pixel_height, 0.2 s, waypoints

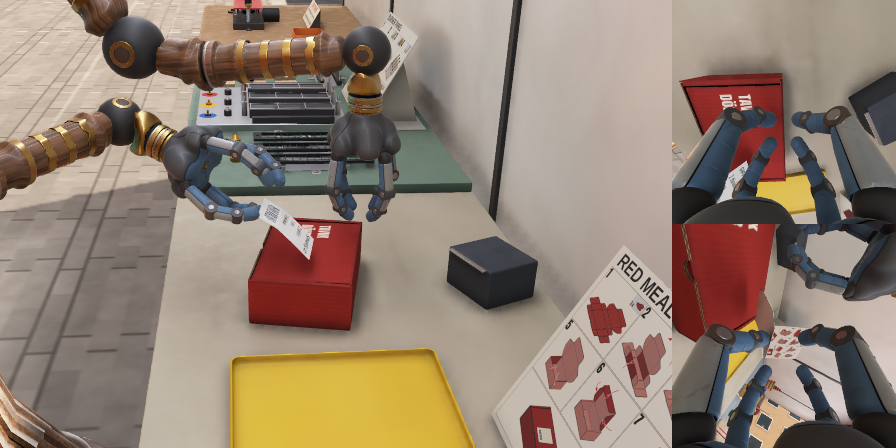R -106 495 1216, 89 31 -35, 12 -87 -47, 62, tips 0 -41 179, 41 0 179, 0 41 179, -41 0 179. L 62 561 1334, 1 100 0, 79 -1 62, 38, tips 0 29 179, 28 0 179, 0 -29 179, -28 0 179. Base. Camera 705, 1 41 91, 100 -3 0

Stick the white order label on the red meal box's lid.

R275192209500500500501i500500500m500500500r500500500 L363206144500501499501t500500500i500500500m500500500r500500500 B500500500
